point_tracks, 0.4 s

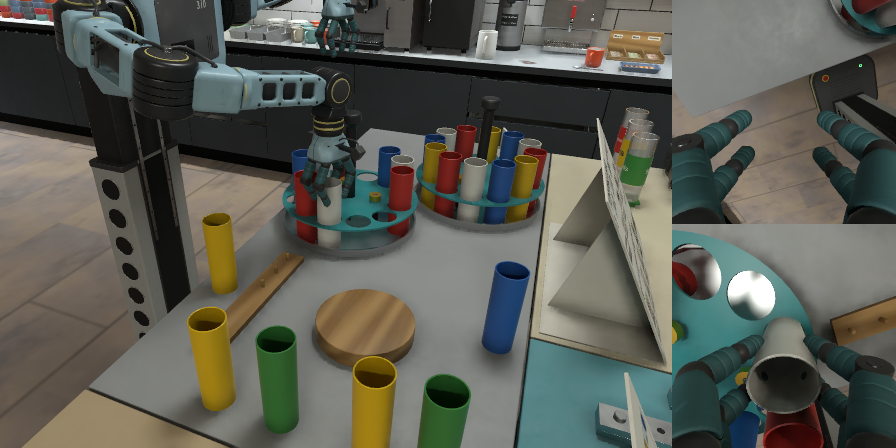R -14 -63 1042, 0 87 50, -70 35 -62, 31, tips 19 -24 130, 19 24 130, -19 23 130, -19 -23 130. L 5 -473 1357, 0 87 49, -69 36 -63, 55, tips 19 36 131, 19 -35 131, -19 -35 131, -19 35 131. Base. Camera 593, 0 -87 -50
0: (327.8, 137.7, 0.982)
1: (336.7, 188.8, 1.058)
2: (319.1, 196.6, 1.026)
3: (0.019, -0.024, 0.130)
4: (0.019, 0.024, 0.130)
5: (-0.019, 0.023, 0.130)
6: (-0.019, -0.023, 0.130)
10: (337.1, 0.0, 1.298)
11: (327.2, 50.1, 1.333)
12: (346.1, 46.4, 1.380)
13: (0.019, 0.036, 0.131)
14: (0.019, -0.035, 0.131)
15: (-0.019, -0.035, 0.131)
16: (-0.019, 0.035, 0.131)
base: (0.000, 0.000, 0.000)

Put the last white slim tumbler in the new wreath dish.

0: (327.7, 138.1, 0.982)
1: (337.1, 189.0, 1.059)
2: (318.7, 197.1, 1.026)
3: (0.019, -0.026, 0.130)
4: (0.019, 0.026, 0.131)
5: (-0.019, 0.025, 0.131)
6: (-0.019, -0.025, 0.130)
10: (337.1, -0.2, 1.297)
11: (327.2, 50.0, 1.333)
12: (346.2, 46.3, 1.380)
16: (-0.019, 0.035, 0.132)
